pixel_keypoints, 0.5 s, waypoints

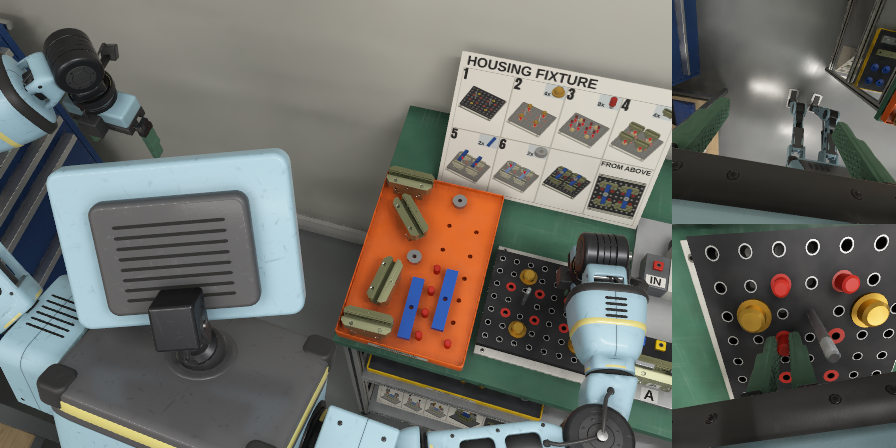R 453 142 1290, 7 45 89, -14 89 -43, 12. L -361 -141 1152, 8 45 89, 93 28 -22, 110. Base. Camera 1294, -8 -45 -89

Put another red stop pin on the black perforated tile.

R748575503732593505732627500 L263312500 B500500500
